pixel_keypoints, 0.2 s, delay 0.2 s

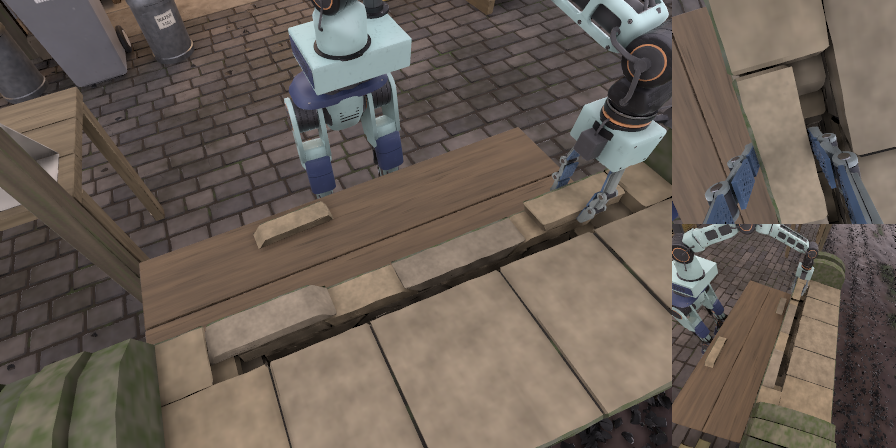R 429 -48 709, 10 57 81, 36 74 -57, 59. Base. Camera 919, -10 -57 -81

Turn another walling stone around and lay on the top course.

R766386500719433505754487495 B500500500
